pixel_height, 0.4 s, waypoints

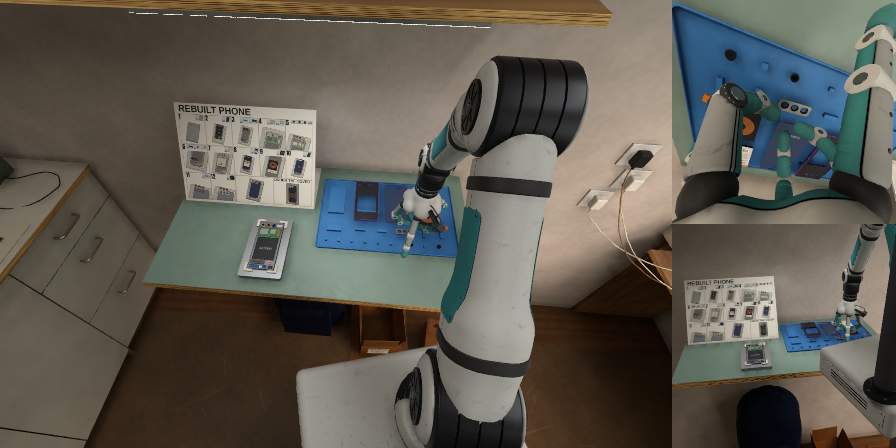R 225 764 579, -3 100 2, -77 -3 64, 24, tips 0 -20 132, 109 -35 133, 12 16 133, -12 16 133, -112 -36 129. Base. Camera 817, 0 80 61, 100 0 0

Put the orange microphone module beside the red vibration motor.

R449220043499469498501t500500500i504499496m501501500r500500500l501500501 B500500500
